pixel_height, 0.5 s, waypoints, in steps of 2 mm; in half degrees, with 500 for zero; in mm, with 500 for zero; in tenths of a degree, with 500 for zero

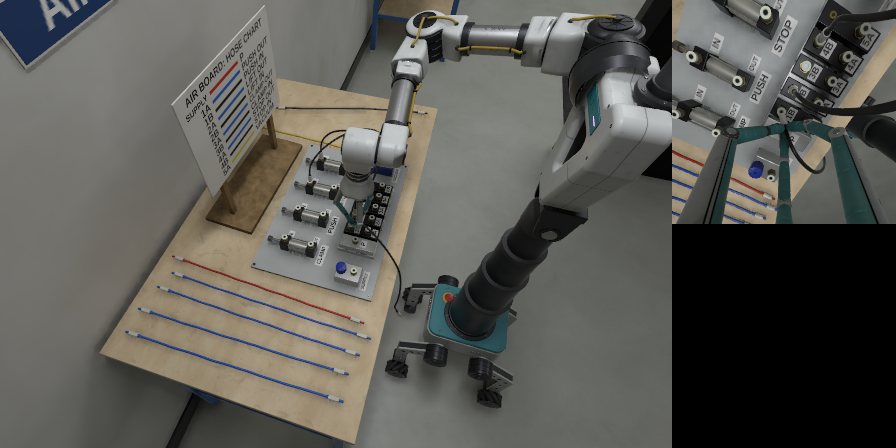R 47 890 609, 0 100 0, 94 0 -33, 4, tips 0 -6 199, 9 6 200, -6 4 200. Base. Camera 1841, 0 83 56, 100 1 0

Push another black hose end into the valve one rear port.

R350216477500500500496t500505498i491494496m508495496 B500500500
